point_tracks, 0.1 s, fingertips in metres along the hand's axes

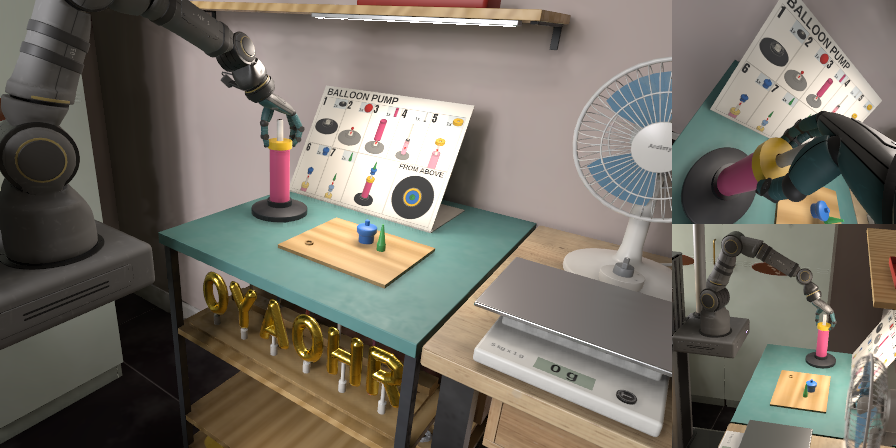R -126 -185 1094, -6 92 38, 85 -15 50, 48, tips 13 9 104, 18 70 105, 4 70 105. Base. Camera 1300, 5 -92 -38
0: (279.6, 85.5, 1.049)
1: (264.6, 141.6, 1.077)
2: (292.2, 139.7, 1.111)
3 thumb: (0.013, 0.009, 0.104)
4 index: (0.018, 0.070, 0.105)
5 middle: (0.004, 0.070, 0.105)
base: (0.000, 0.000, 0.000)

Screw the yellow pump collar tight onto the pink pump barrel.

0: (280.6, 85.6, 1.049)
1: (268.1, 140.2, 1.093)
2: (291.8, 141.4, 1.094)
3 thumb: (0.014, 0.031, 0.100)
4 index: (0.017, 0.057, 0.104)
5 middle: (0.004, 0.062, 0.103)
